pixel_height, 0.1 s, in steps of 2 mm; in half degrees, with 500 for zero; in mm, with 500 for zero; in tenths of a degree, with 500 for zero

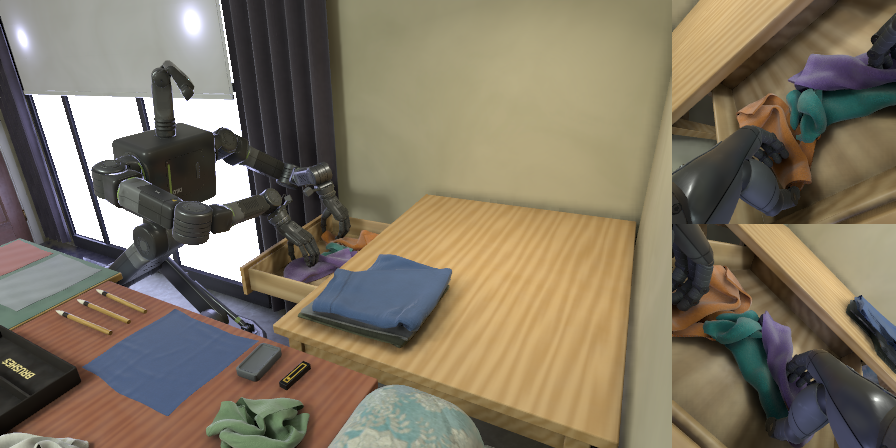R -156 700 1347, -3 100 1, 92 3 -39, 60, tips 15 10 124, 21 85 125, 4 85 126, -13 84 121, -28 86 109. L -66 698 1535, -28 95 15, -84 -32 44, 42, tips 15 -18 124, 21 -76 125, 4 -76 125, -13 -76 121, -27 -78 109. Base. Camera 1413, -3 40 92, 100 7 0

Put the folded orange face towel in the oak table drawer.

R301253365500498500499t500500500i500499500m500499500r500500500l500500500 L331228366499499498503t500501500i500499500m500499500r500499500l500499500 B500500500
